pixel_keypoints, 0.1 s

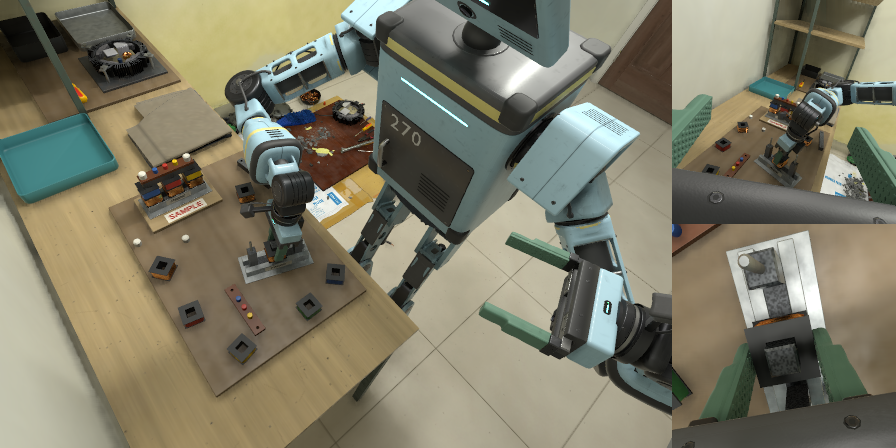R -148 58 945, -28 63 73, -38 -77 51, 46. L 211 63 480, -86 -42 28, 51 -66 55, 110. Base. Camera 1709, 10 -58 -81

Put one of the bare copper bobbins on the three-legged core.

R448489505442549507436522502 B500500500
